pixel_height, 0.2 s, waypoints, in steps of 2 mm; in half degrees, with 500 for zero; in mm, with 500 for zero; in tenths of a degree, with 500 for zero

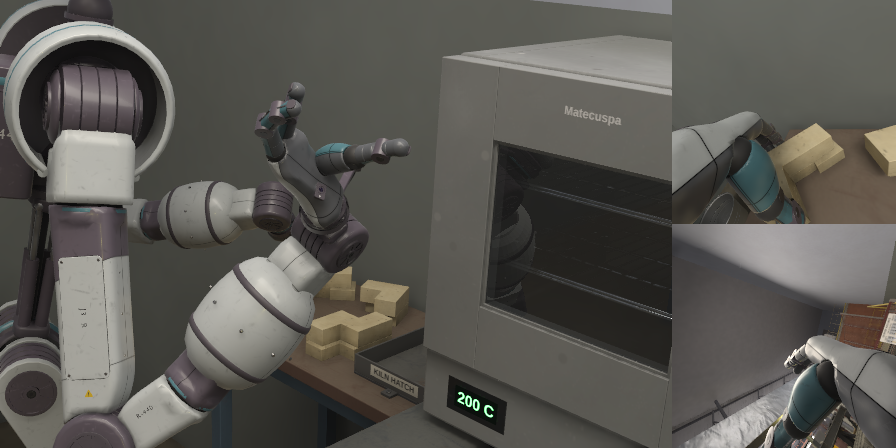R 18 231 1072, 50 -56 -67, -86 -43 -28, 119, tips 21 -14 152, 30 130 154, 6 130 155. L -43 787 2020, 15 99 9, -14 11 -98, 97, tips 21 0 153, 30 -119 154, 6 -116 154. Base. Camera 1642, 1 31 95, 100 -3 0

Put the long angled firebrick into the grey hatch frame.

R344125705t500500500i500500500m500500500 L305274428500500500481t501468499i500522501m500511499
